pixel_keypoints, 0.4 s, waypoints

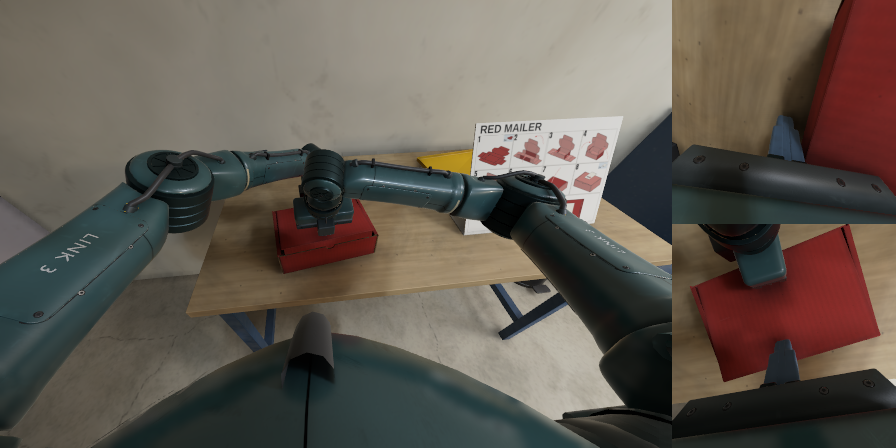R -30 15 528, -6 42 91, 99 -12 12, 0. L -60 -43 700, -4 50 86, 19 85 -49, 0. Base. Head -5 46. Camera 497, 0 -70 -72

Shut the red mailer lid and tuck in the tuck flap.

R488483548481518538492516540 L478443506480483506479475506 B500500500
